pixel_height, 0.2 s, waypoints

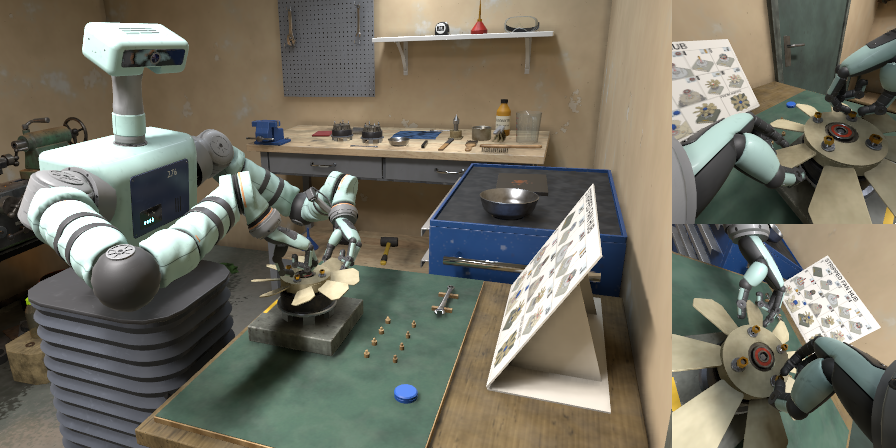R -92 442 983, -1 100 0, 100 1 5, 3, tips 14 28 91, 15 49 92, 5 38 53. L -22 463 1073, -46 76 -45, -70 0 71, 20, tips 13 -16 105, 13 -62 106, 5 -36 61. Base. Camera 583, -1 32 95, 100 4 0

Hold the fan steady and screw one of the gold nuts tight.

R297277140500446500504t500498500i499504500m500500502 L333267120500500500499t500500500i500502500m500500500 B500500500
